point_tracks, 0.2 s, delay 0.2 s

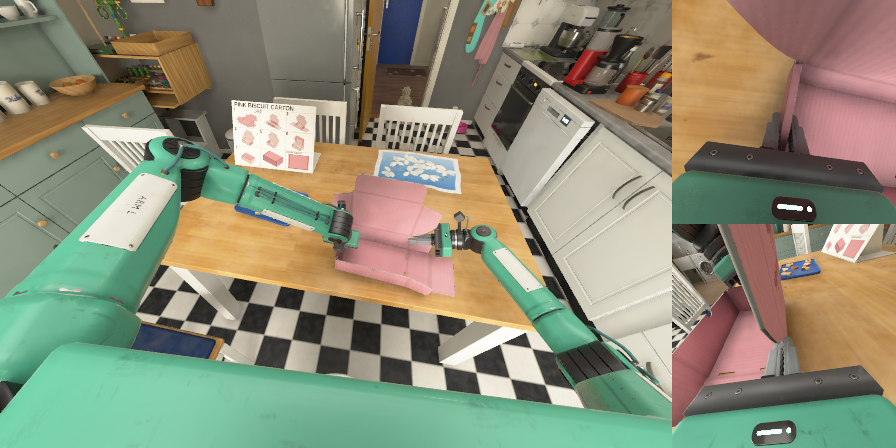R 266 55 784, -92 3 39, 25 -72 65, 3. L 26 71 797, 9 32 94, 97 19 -16, 13. Base. Head 6 49. Camera 684, 0 -66 -75
0: (449.4, 238.6, 0.737)
1: (411.0, 241.1, 0.777)
2: (411.2, 236.2, 0.791)
10: (339.9, 233.9, 0.684)
11: (346.8, 243.9, 0.795)
12: (337.8, 242.1, 0.800)
base: (0.000, 0.000, 0.000)
head: (0.108, 0.848)

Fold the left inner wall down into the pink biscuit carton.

0: (448.8, 238.9, 0.739)
1: (410.4, 241.4, 0.779)
2: (410.5, 237.0, 0.792)
10: (339.8, 236.9, 0.683)
11: (347.3, 242.2, 0.797)
12: (338.8, 240.5, 0.802)
head: (0.106, 0.847)
